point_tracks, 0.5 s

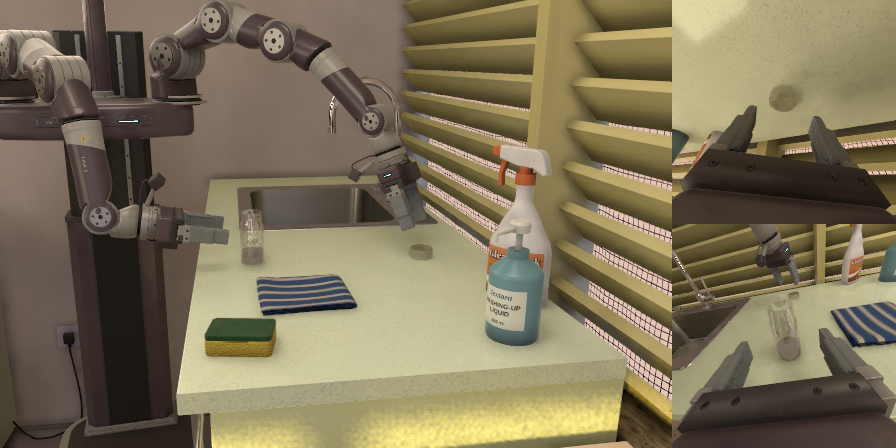R -233 11 1241, 95 11 30, 27 26 -93, 94. L 164 -10 1317, 35 93 7, 43 -23 88, 74. Camera 1315, 0 -97 -26
0: (156.8, 222.1, 1.205)
1: (216.1, 221.2, 1.294)
2: (221.5, 236.3, 1.188)
10: (392.8, 165.2, 1.309)
11: (419.1, 213.5, 1.359)
12: (405.1, 223.3, 1.276)

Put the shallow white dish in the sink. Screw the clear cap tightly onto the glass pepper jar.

0: (164.0, 225.0, 1.210)
1: (222.9, 224.8, 1.292)
2: (228.3, 237.8, 1.201)
10: (394.4, 172.6, 1.310)
11: (421.0, 220.5, 1.359)
12: (407.1, 230.7, 1.277)
